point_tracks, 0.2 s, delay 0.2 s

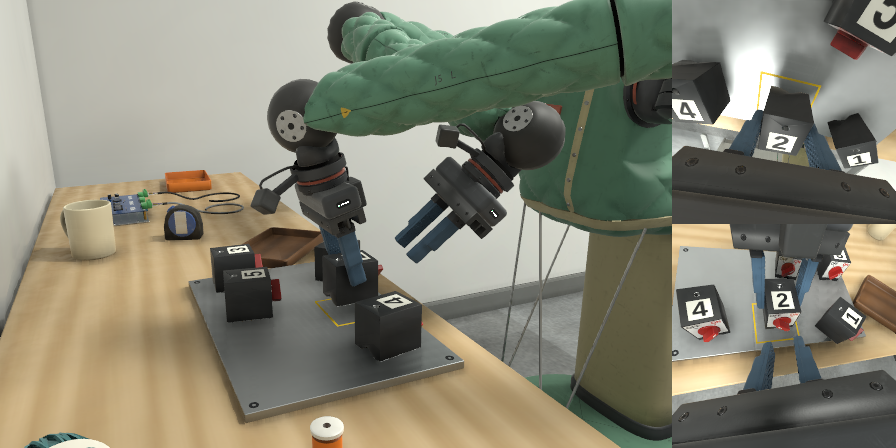R 102 29 760, -70 69 18, -36 -56 75, 26. L 15 58 747, 26 90 35, -38 -24 89, 50. Camera 1130, -2 -96 -27
0: (476.6, 182.4, 0.739)
1: (418.3, 254.3, 0.743)
2: (402.9, 234.5, 0.777)
10: (322.4, 183.5, 0.704)
11: (336.2, 258.8, 0.778)
12: (357.0, 275.2, 0.715)

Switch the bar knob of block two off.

0: (476.2, 183.4, 0.739)
1: (417.9, 255.3, 0.743)
2: (402.5, 235.5, 0.777)
10: (323.0, 183.4, 0.705)
11: (338.7, 259.5, 0.774)
12: (356.4, 273.5, 0.721)
